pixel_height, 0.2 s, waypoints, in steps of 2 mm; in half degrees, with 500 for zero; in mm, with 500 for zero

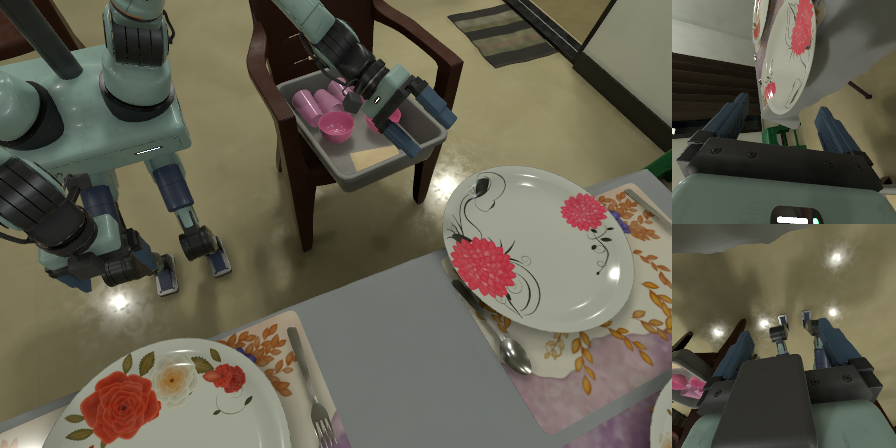R -349 579 237, 0 100 0, -92 0 -39, 94. L 175 485 460, 74 39 -54, -36 92 17, 94. Camera 1333, 2 87 50, 100 -2 0

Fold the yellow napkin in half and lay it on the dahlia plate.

L427136421499499503500
